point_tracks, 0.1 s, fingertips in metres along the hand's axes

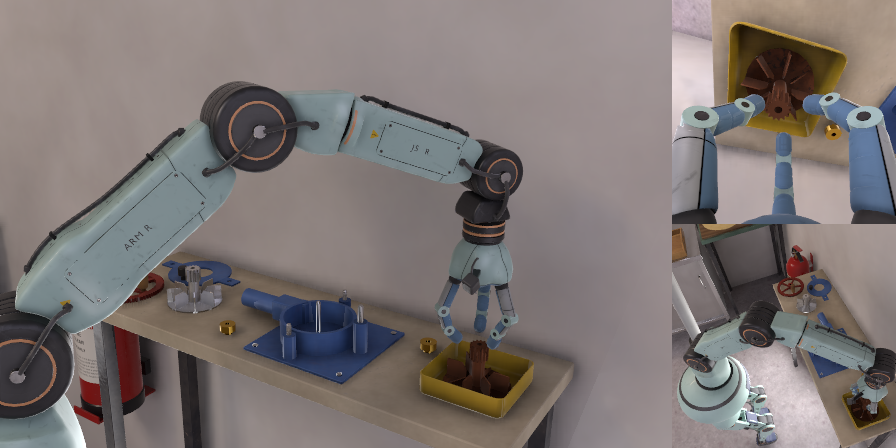R 210 162 1115, 0 95 32, -65 -25 72, 44, tips 0 -30 147, 26 15 146, -26 15 147. Base. Camera 606, 0 -95 -32
0: (480.6, 256.3, 1.077)
1: (492.5, 338.6, 1.093)
2: (459.1, 323.7, 1.138)
3 thumb: (0.000, -0.030, 0.147)
4 index: (0.026, 0.015, 0.146)
5 middle: (-0.026, 0.015, 0.147)
base: (0.000, 0.000, 0.000)

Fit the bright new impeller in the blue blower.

0: (458.5, 240.2, 1.088)
1: (470.5, 321.9, 1.104)
2: (438.3, 307.8, 1.150)
4 index: (0.026, 0.015, 0.147)
